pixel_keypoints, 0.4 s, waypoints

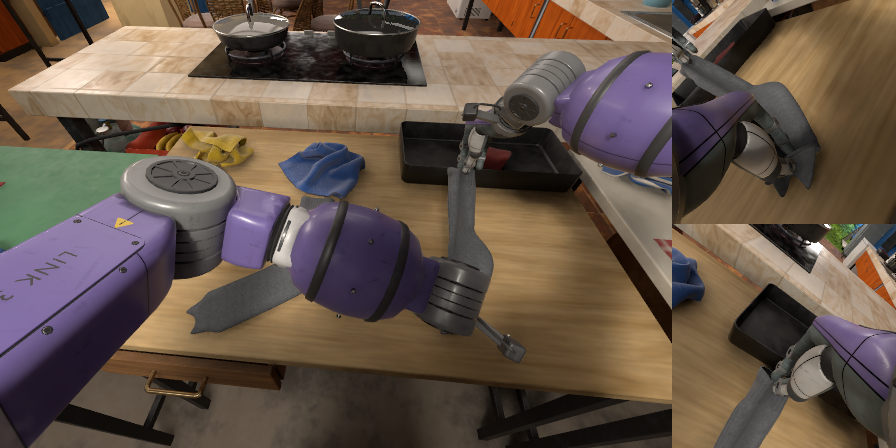R 265 -121 602, -1 68 73, 9 -73 68, 0, tips 15 38 125, 22 51 126, 4 49 126, -13 47 121. L 198 150 519, 0 66 75, -59 60 -53, 5, tips 14 -36 125, 21 -56 126, 4 -56 125, -13 -51 122. Base. Head 0 49. Camera 1305, 0 -66 -75

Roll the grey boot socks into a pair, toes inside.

R650325500t501517494i498489496m500494497r500500500 L634570508608631509612619503t501492500i500510499m500508500r500503500 B500500500 E500500
